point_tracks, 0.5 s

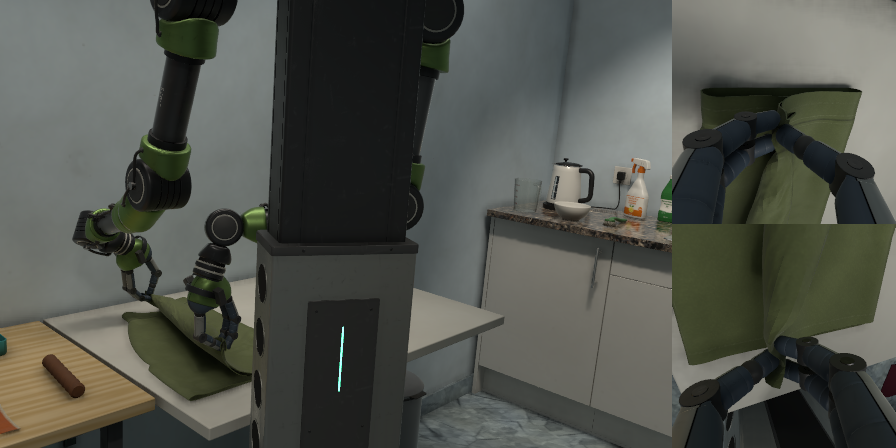R -227 235 1351, 17 89 42, 67 -42 61, 0, tips 0 -12 144, 12 1 145, -12 1 145. L -474 175 1706, 20 87 46, 66 -47 59, 0, tips 0 2 142, 12 -12 145, -12 -13 146. Base. Camera 605, 6 -98 -20
0: (207.0, 289.3, 1.300)
1: (217.9, 342.7, 1.345)
2: (225.7, 337.5, 1.357)
3: (0.000, -0.012, 0.144)
4: (0.012, 0.001, 0.145)
5: (-0.012, 0.001, 0.145)
10: (131.8, 251.8, 1.651)
11: (151.1, 289.8, 1.712)
12: (144.6, 293.9, 1.700)
13: (0.000, 0.002, 0.142)
14: (0.012, -0.012, 0.145)
15: (-0.012, -0.013, 0.146)
base: (0.000, 0.000, 0.000)

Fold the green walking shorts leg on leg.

0: (180.3, 321.3, 1.268)
1: (202.1, 368.0, 1.327)
2: (209.5, 361.0, 1.338)
3: (0.000, 0.015, 0.128)
4: (0.012, -0.020, 0.132)
5: (-0.012, -0.019, 0.132)
10: (123.7, 262.9, 1.643)
11: (147.3, 297.7, 1.710)
12: (141.1, 302.5, 1.699)
13: (0.000, -0.022, 0.126)
14: (0.012, 0.010, 0.135)
15: (-0.012, 0.009, 0.135)
